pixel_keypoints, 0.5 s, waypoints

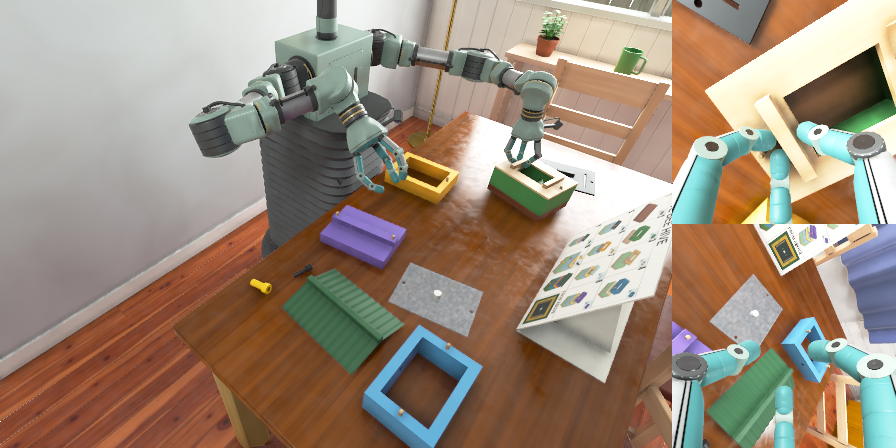R 125 -100 897, 52 85 5, -34 26 -91, 50, tips 0 -33 146, 28 17 146, -28 17 146. L 592 -204 1281, 8 76 65, 55 51 -66, 19, tips 0 22 146, 11 -11 143, -10 -11 143. Base. Camera 807, 3 -74 -68

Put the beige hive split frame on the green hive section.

R527364500557428503551436496t500499500i501500501m499500501 L690353500690410494674399506t500506500i512497503m481496505 B500500500
